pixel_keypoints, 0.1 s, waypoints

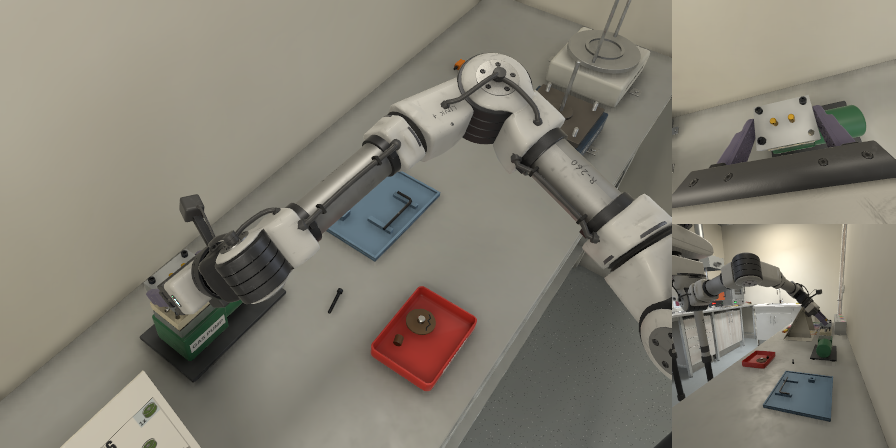R -216 73 869, -56 12 82, 63 -58 52, 78. Base. Camera 866, 3 -66 -75

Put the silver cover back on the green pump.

R380573506321610508369552502 B500500500
